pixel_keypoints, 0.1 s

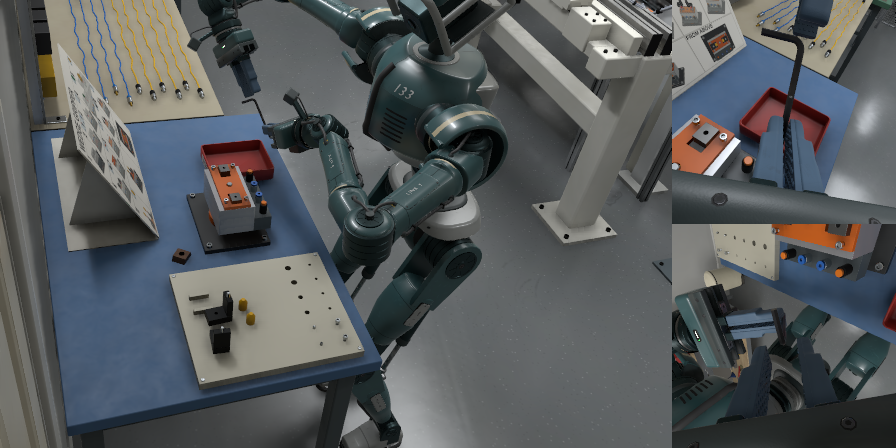R -188 -299 1691, 37 92 10, -56 14 82, 24. L -147 -212 1690, -64 -14 75, 74 -36 57, 4. Base. Camera 1155, 13 -75 -65

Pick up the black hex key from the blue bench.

R398236501424308501413315501 L466361500437356499430358501 B500500500
